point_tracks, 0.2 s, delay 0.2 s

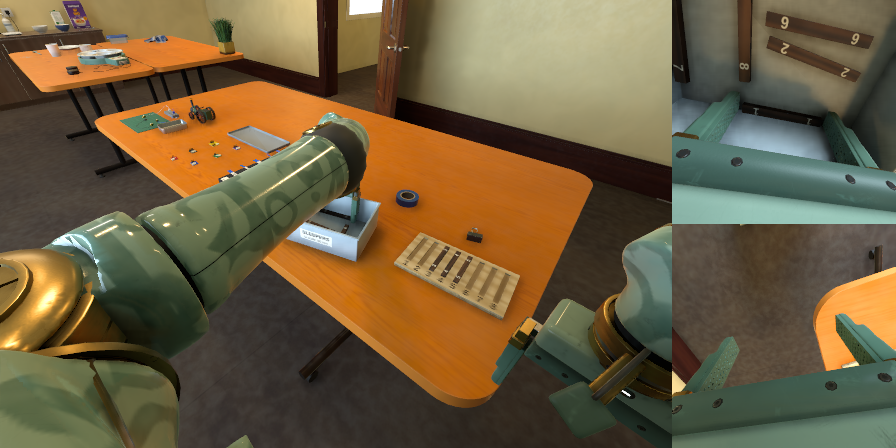R 224 192 298, 1 78 62, -66 -46 59, 110. L -3 -31 778, -1 78 63, -91 -27 33, 95. Camera 1224, 0 -78 -63
0: (636.5, 355.7, 0.223)
1: (644.7, 480.4, 0.260)
2: (497.3, 367.8, 0.336)
10: (334.2, 169.9, 0.703)
11: (314.4, 205.5, 0.797)
12: (354.6, 217.0, 0.759)

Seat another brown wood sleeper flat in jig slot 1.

10: (334.6, 169.7, 0.702)
11: (316.1, 205.8, 0.795)
12: (353.3, 216.4, 0.761)
